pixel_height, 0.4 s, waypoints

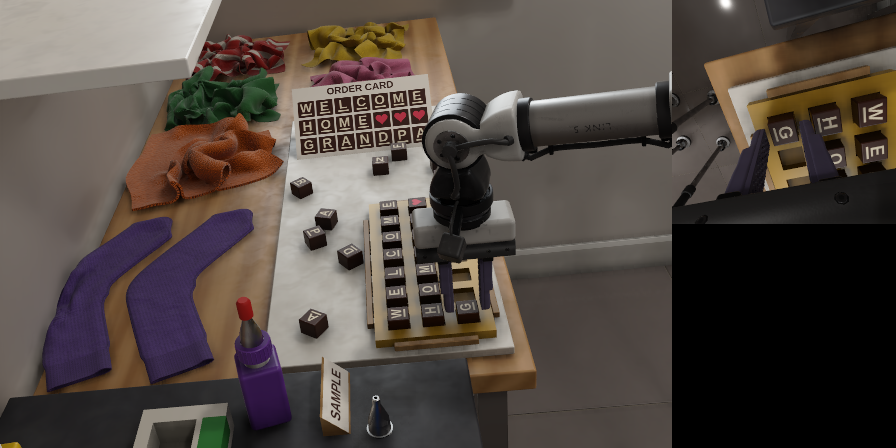R 80 621 777, 0 100 0, -100 0 2, 31. Camera 671, -7 54 84, 99 12 0

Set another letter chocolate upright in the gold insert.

R390233066500540500503
